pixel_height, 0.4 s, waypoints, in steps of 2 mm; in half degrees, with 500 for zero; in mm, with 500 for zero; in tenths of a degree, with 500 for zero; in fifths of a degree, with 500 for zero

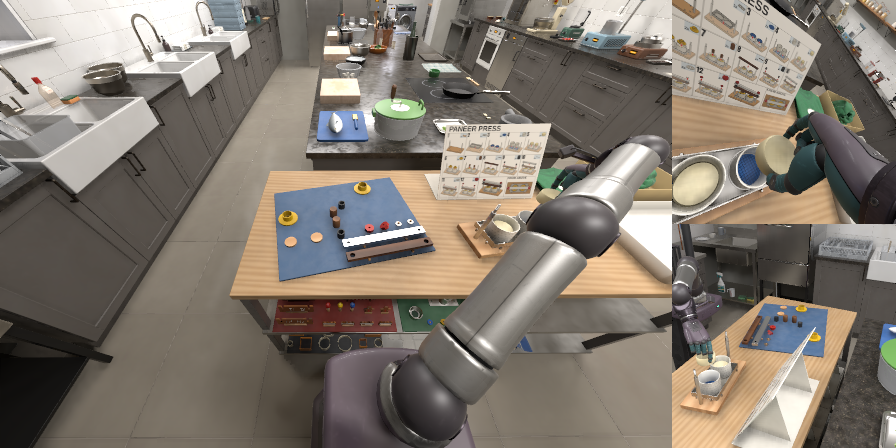R 690 465 541, -1 100 0, 48 0 88, 39, tips 16 10 125, 15 83 125, 6 44 67, -10 42 60, -22 40 54. Base. Head 0 48. Camera 1511, 0 74 67, 100 0 0

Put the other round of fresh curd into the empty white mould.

R541208493500501499485t500505500i500496500m500500500r500500500l500500500 B500500500
